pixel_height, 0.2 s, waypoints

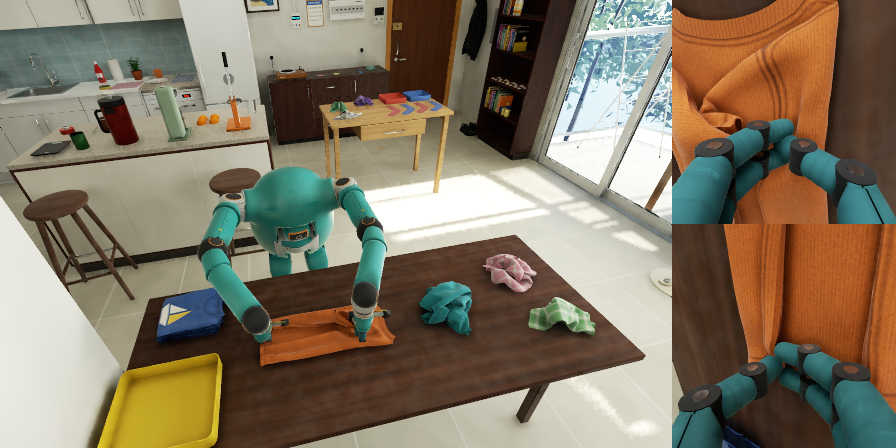R -277 934 726, -11 85 51, 17 52 -84, 0, tips 0 -10 145, 12 1 146, -12 2 147. L 37 925 699, -4 98 21, 3 21 -98, 0, tips 0 0 143, 12 -1 145, -12 0 144. Base. Camera 959, -3 58 82, 100 5 0

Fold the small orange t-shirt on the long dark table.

R264330026500500500501t500525486i500482490m500480489 L360332035t500504501i500496502m500495502 B500500500
